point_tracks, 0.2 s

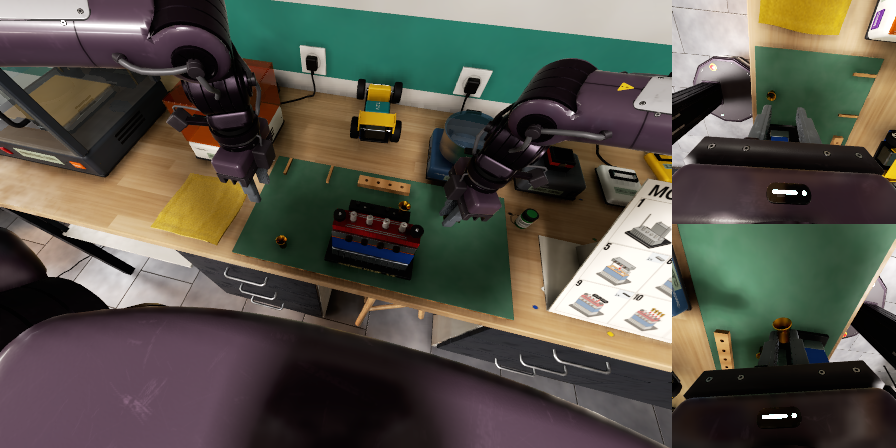R 236 -15 570, -13 51 85, 2 86 -51, 16. L -147 -70 517, 0 51 86, 25 -83 49, 35. Base. Camera 1355, 0 -51 -86
0: (479.7, 178.8, 0.468)
1: (444.7, 208.6, 0.579)
2: (448.6, 223.0, 0.561)
10: (238.9, 137.3, 0.414)
11: (263.5, 175.4, 0.531)
12: (252.3, 197.6, 0.504)
base: (0.000, 0.000, 0.000)

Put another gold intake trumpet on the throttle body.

0: (483.7, 167.4, 0.452)
1: (449.2, 204.9, 0.558)
2: (454.9, 212.4, 0.549)
10: (238.9, 137.5, 0.414)
11: (263.4, 175.6, 0.531)
12: (252.3, 197.8, 0.504)
